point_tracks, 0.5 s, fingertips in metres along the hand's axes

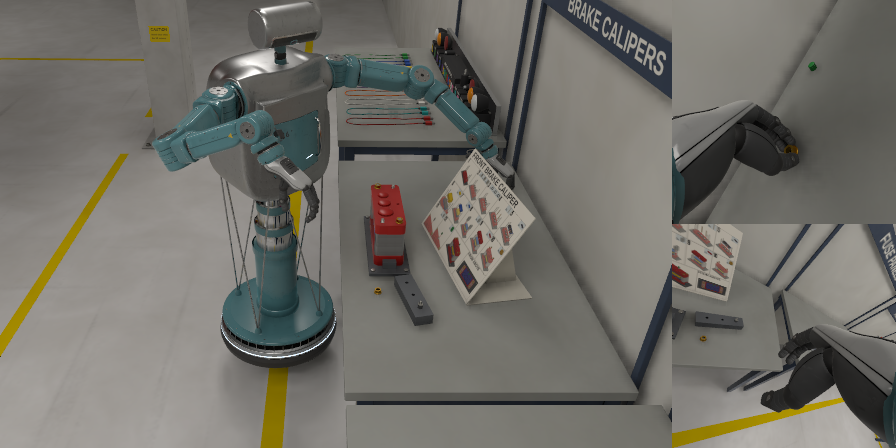R -92 -31 1476, -1 85 53, 82 31 -48, 59, tips 15 10 125, 24 84 125, 6 84 125. L 579 -113 2194, -1 85 53, -89 -25 38, 11, tips 15 -32 124, 24 -58 125, 6 -60 126. Base. Camera 1074, 1 -85 -53
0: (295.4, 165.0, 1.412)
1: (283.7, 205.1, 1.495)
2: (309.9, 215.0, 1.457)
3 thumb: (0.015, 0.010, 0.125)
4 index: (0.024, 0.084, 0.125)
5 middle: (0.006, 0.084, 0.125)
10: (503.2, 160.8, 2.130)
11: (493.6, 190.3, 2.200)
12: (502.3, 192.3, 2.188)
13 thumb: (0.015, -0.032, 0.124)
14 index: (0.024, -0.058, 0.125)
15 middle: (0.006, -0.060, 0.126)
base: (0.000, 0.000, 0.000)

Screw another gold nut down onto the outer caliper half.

0: (295.3, 165.0, 1.412)
1: (283.7, 205.2, 1.495)
2: (309.8, 215.1, 1.457)
5 middle: (0.007, 0.084, 0.125)
10: (499.3, 152.4, 2.103)
11: (491.3, 182.9, 2.170)
12: (496.9, 184.2, 2.163)
13 thumb: (0.015, -0.041, 0.122)
14 index: (0.023, -0.055, 0.124)
15 middle: (0.006, -0.055, 0.124)
